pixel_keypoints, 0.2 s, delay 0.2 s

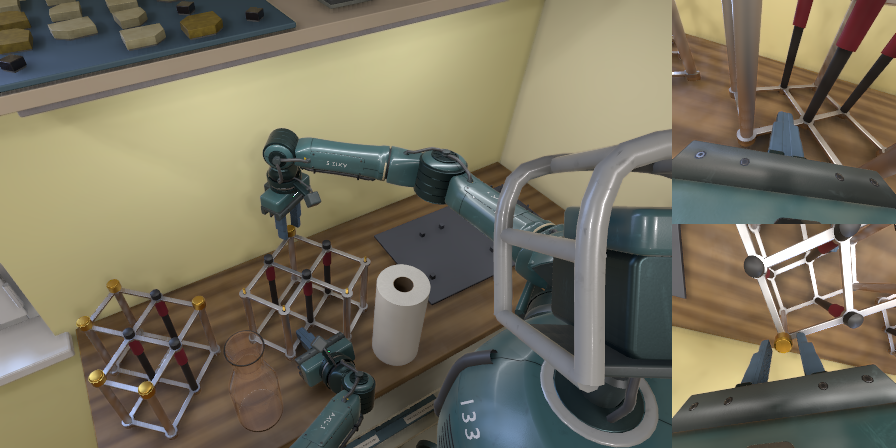R -103 8 1040, 0 72 69, -54 58 -61, 36. L -73 241 1027, -54 -33 77, 82 -40 41, 0. Base. Camera 906, -1 -73 -69

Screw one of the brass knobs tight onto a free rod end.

R448441501458497496447512506 L495712503470665504462672504
